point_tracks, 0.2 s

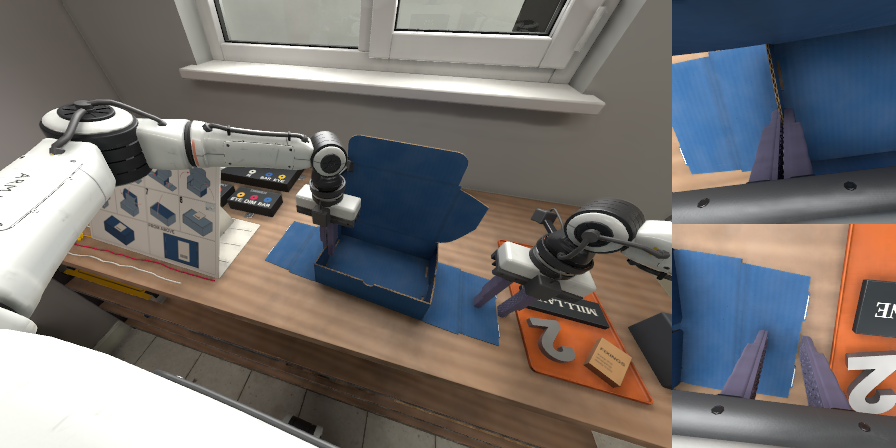R 335 176 502, -9 67 73, 92 33 -20, 38. L -17 61 587, 0 71 71, 92 27 -27, 2. Base. Camera 1275, 0 -70 -71
0: (529.0, 276.3, 0.414)
1: (475.9, 298.9, 0.508)
2: (504.4, 309.8, 0.496)
10: (327.3, 212.0, 0.502)
11: (332.3, 248.4, 0.584)
12: (324.4, 245.8, 0.590)
base: (0.000, 0.000, 0.000)

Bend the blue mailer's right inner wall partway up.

0: (526.1, 274.2, 0.414)
1: (472.9, 296.9, 0.507)
2: (501.0, 307.9, 0.497)
10: (327.3, 214.7, 0.509)
11: (331.9, 250.2, 0.592)
12: (324.7, 247.8, 0.597)
